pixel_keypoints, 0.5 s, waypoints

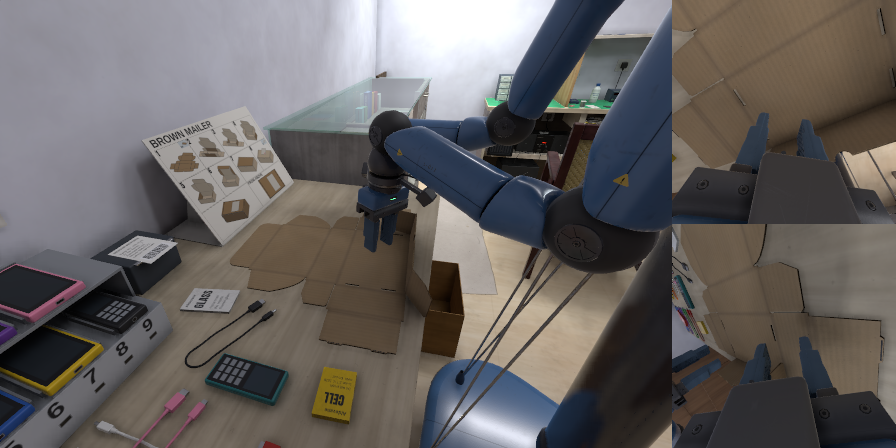R 100 -56 868, -22 96 -18, 24 23 94, 36. L 89 35 655, -2 86 50, 80 -29 53, 36. Base. Camera 1266, -3 -86 -51

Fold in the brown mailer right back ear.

R534413526521463518525475515 L568440458571518453546524474
